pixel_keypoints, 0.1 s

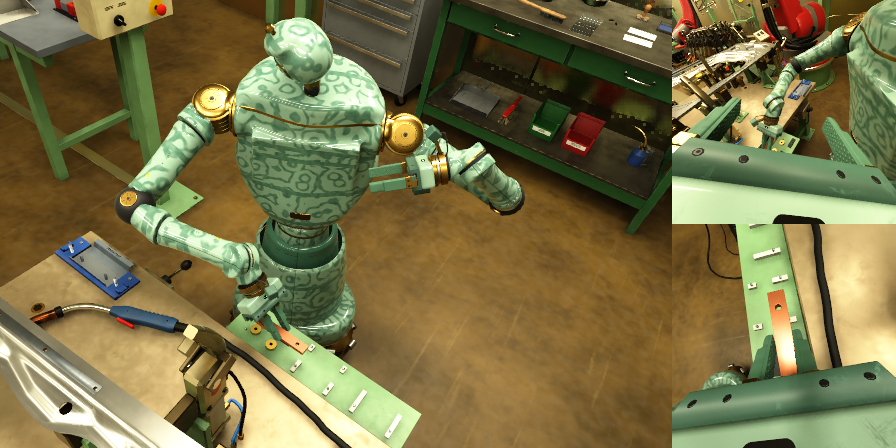R -134 259 1236, 42 85 33, -57 53 -63, 24. L 84 -96 1099, -98 15 11, 5 -35 94, 110. Base. Camera 1824, 11 -70 -70

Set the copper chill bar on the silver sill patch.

R397593499424649493419656505 L593419500537421500538445500 B500500500
